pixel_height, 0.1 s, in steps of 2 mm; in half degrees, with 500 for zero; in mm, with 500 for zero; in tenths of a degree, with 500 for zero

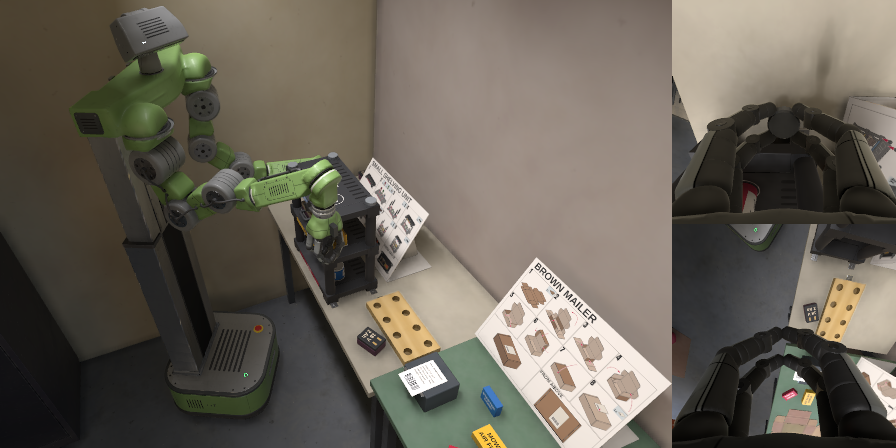R -51 862 951, 0 100 0, 82 0 58, 0, tips 18 -8 146, 18 5 147, -18 6 146, -18 -7 146. L -104 1235 1625, 0 100 1, 92 0 39, 16, tips 19 16 146, 18 -16 146, -18 -17 146, -18 16 146. Base. Camera 2022, -2 62 78, 100 3 0

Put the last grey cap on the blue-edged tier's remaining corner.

R325254580t500504499i500496498m500495499r500505498 L322205413500502500485t500496499i500510497m500506498r500491497 B500500500
